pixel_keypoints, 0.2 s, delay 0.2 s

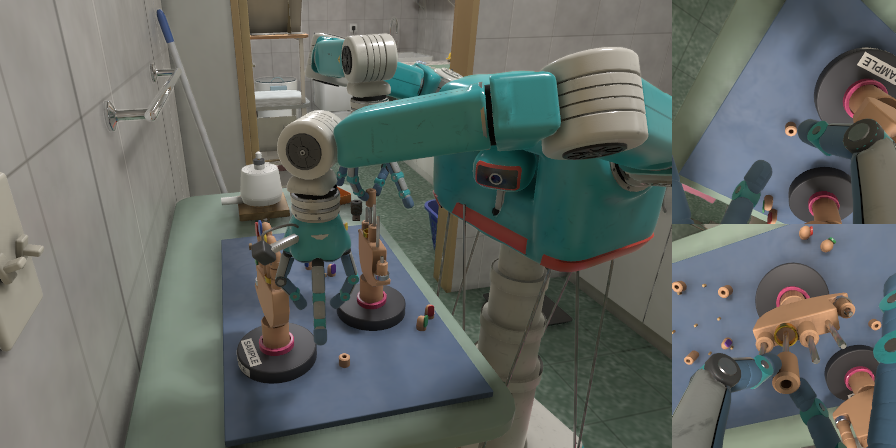R 59 -55 811, 4 91 42, -75 31 -59, 12, tips 0 -12 123, 83 0 119, 0 13 123, -77 0 121. L -23 102 643, 1 91 41, -100 3 -5, 30, tips 0 22 123, 96 0 108, 0 -21 123, -96 0 108. Base. Camera 526, -1 -91 -41

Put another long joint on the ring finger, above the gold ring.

R532372516537472511529476519t500509495i500500500m500487493r500500500 L479490500461613500502611500t500500500i500500500m500500500r500500500 B500500500
